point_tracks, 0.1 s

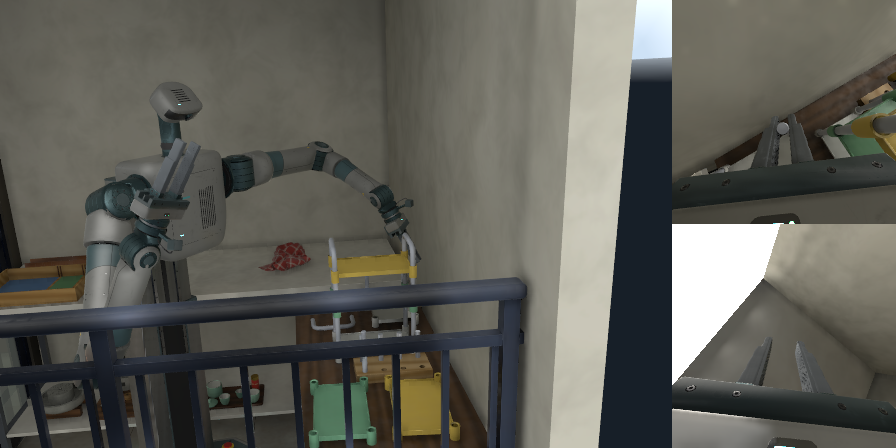R -318 -164 1252, 45 -88 -18, 37 0 93, 40. L 290 126 2120, 49 86 9, -31 27 -91, 15. Base. Camera 972, -5 -96 -27
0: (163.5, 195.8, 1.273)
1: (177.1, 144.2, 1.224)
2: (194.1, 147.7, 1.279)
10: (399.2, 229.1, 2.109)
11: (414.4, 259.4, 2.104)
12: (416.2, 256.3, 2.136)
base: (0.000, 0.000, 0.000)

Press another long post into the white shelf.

0: (163.7, 196.0, 1.272)
1: (177.2, 144.4, 1.223)
2: (194.3, 147.8, 1.279)
10: (400.3, 247.9, 2.130)
11: (415.7, 277.2, 2.131)
12: (416.7, 275.3, 2.149)
